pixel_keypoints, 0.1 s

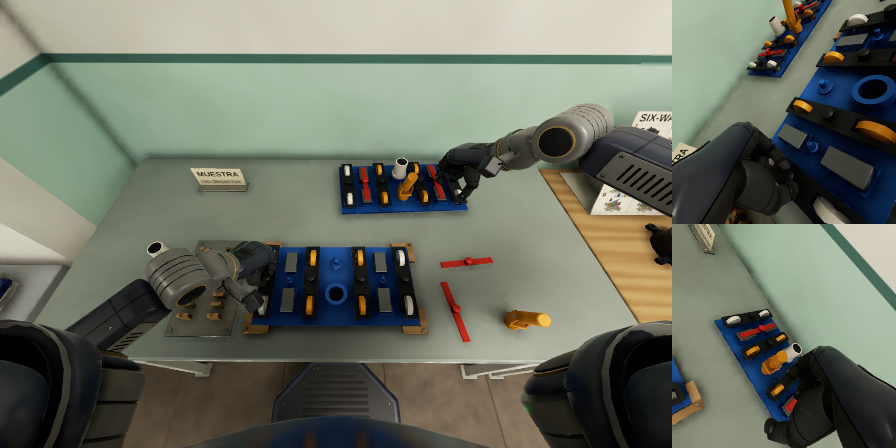R 260 -83 573, 0 57 82, -48 -72 50, 28, tips 15 17 125, 15 77 126, 6 43 74, -10 40 66, -21 39 60. L -163 123 588, -1 58 81, -47 72 -52, 5, tips 15 -33 124, 16 -61 125, 6 -44 65, -10 -42 58, -22 -41 53. Base. Head 0 55. Camera 1445, 0 -57 -82

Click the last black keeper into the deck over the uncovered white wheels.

R635379500621457497604434503t500500500i500500500m500500499r500500500l500500499 L418541509429582511433573504t502493498i501507498m500500500r500500500l500500500 B500500500 E500500
